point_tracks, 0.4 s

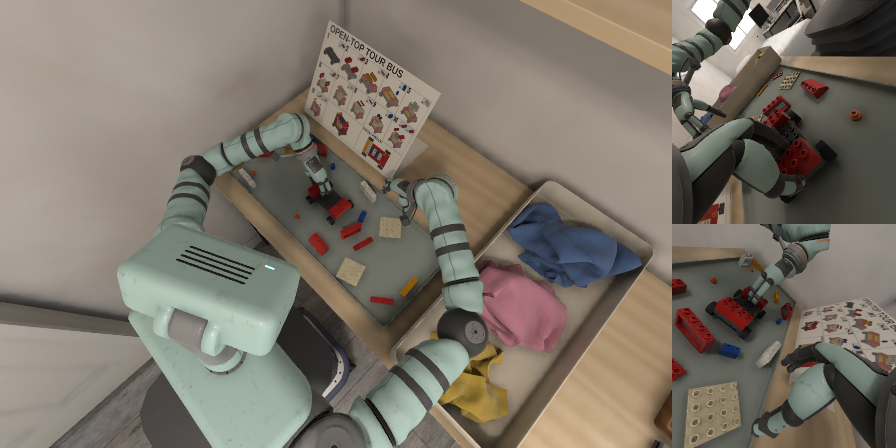R 168 -65 888, 4 39 92, -52 -77 36, 74, tips 12 -4 104, 20 82 105, 6 82 105. L -51 -113 967, 5 39 92, -67 -67 32, 30, tips 13 -16 104, 20 -59 105, 5 -59 104. Base. Camera 897, -4 -39 -92
0: (401.0, 177.6, 0.778)
1: (404.7, 212.8, 0.871)
2: (385.0, 187.8, 0.905)
3: (0.012, -0.004, 0.104)
4: (0.020, 0.082, 0.105)
5: (0.006, 0.082, 0.105)
10: (314.0, 164.2, 0.857)
11: (312.9, 181.0, 0.975)
12: (323.6, 191.4, 0.959)
13: (0.013, -0.016, 0.104)
14: (0.020, -0.059, 0.105)
15: (0.005, -0.059, 0.104)
base: (0.000, 0.000, 0.000)

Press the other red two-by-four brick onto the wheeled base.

0: (401.0, 177.7, 0.777)
1: (404.7, 212.9, 0.870)
2: (385.0, 187.9, 0.904)
10: (313.7, 163.3, 0.851)
11: (311.7, 179.4, 0.971)
12: (324.4, 191.8, 0.952)
13: (0.013, -0.013, 0.104)
14: (0.020, -0.064, 0.105)
15: (0.005, -0.065, 0.105)
